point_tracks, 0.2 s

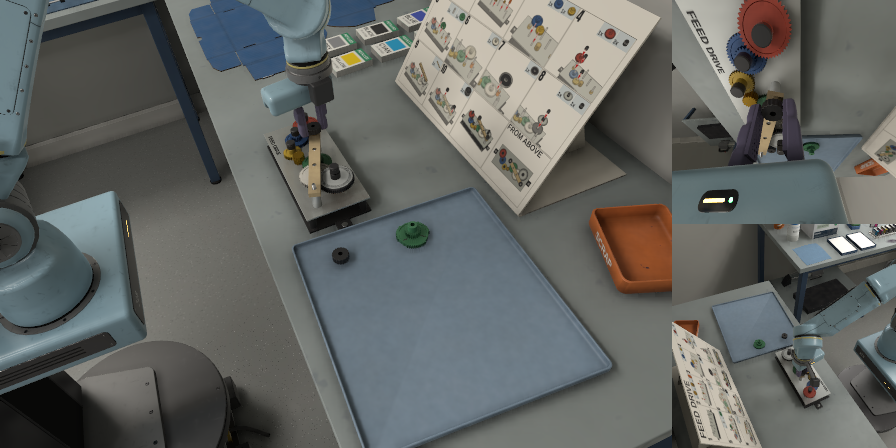R -28 -166 849, 12 67 73, 88 -42 24, 23. Base. Camera 589, -12 -67 -73
0: (305.8, 54.2, 0.762)
1: (306.2, 126.0, 0.844)
2: (329.6, 116.2, 0.854)
base: (0.000, 0.000, 0.000)

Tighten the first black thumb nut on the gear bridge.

0: (306.5, 57.3, 0.757)
1: (308.7, 125.1, 0.847)
2: (329.1, 123.4, 0.843)
